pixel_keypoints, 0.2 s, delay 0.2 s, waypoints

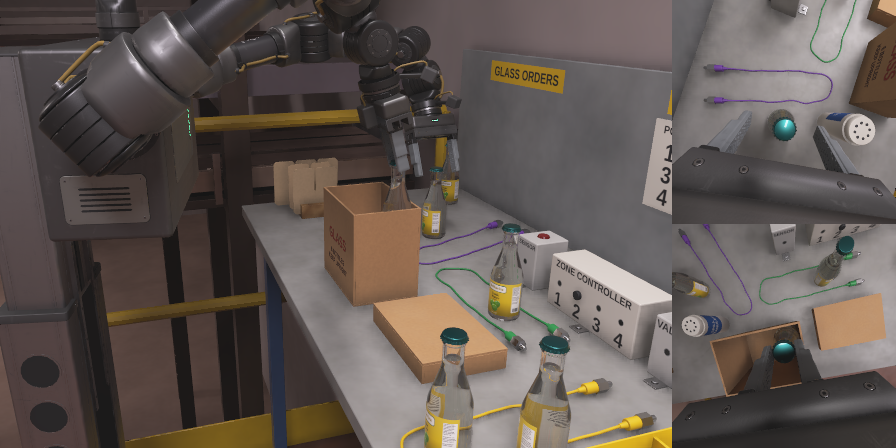R 108 -109 1067, 26 88 39, 30 31 -90, 30. L 230 -125 1387, 16 99 -2, -92 14 -37, 86. Base. Camera 504, 0 -94 -33

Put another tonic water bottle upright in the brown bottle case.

R545373522557464509562470534 L591340500589418507609415493 B500500500
